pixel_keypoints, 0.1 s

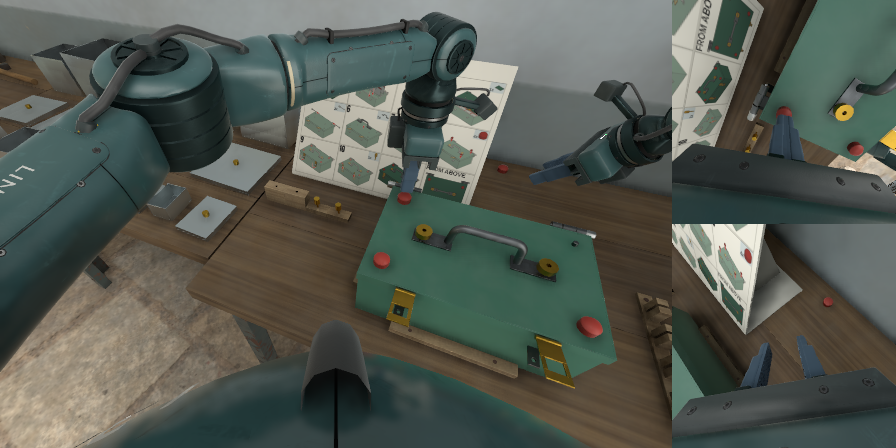R 389 -97 560, -29 15 94, 78 -53 33, 36. L 121 -68 510, -1 67 74, -12 74 -66, 0. Base. Head 0 48. Camera 1284, 0 -67 -74

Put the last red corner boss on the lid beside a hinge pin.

R764370592689404586710391574 L586340500 E500500
